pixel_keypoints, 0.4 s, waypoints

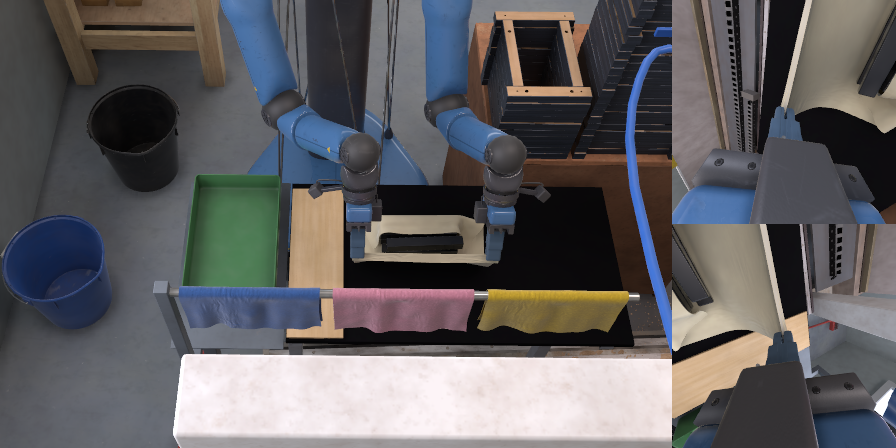R 44 56 1625, -1 87 50, 0 50 -87, 2. L 323 60 1621, -1 87 50, 1 -50 87, 2. Base. Camera 1542, 1 -53 -85

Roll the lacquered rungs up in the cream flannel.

R522423518520502507520507510 L659425518654505507655508509 B500500500
